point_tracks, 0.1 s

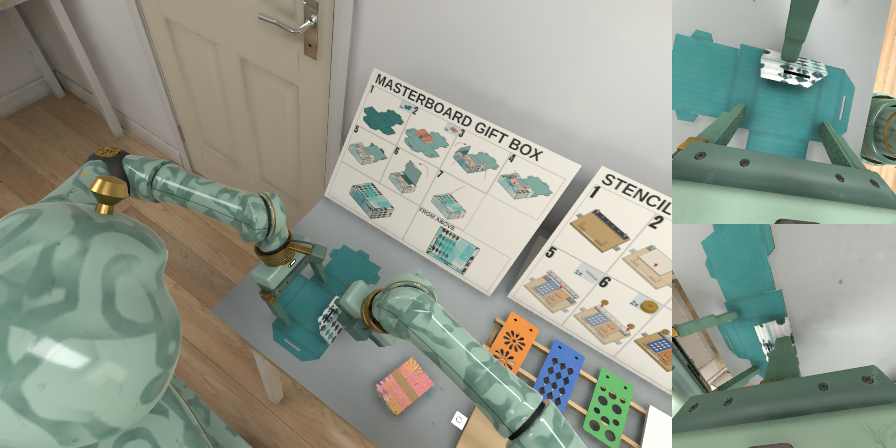R 17 176 764, -41 28 87, 70 71 11, 0. L -63 142 792, 30 74 61, -58 64 -49, 102. Base. Camera 748, 6 -57 -82
0: (376.3, 311.4, 0.660)
1: (340.4, 313.7, 0.763)
2: (347.9, 320.9, 0.765)
10: (278.9, 253.3, 0.719)
11: (282.0, 320.1, 0.762)
12: (321.2, 273.9, 0.822)
base: (0.000, 0.000, 0.000)

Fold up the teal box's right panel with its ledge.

0: (374.2, 312.2, 0.669)
1: (336.3, 311.9, 0.770)
2: (343.4, 319.2, 0.774)
10: (279.1, 256.0, 0.724)
11: (281.4, 322.4, 0.767)
12: (320.7, 276.7, 0.828)
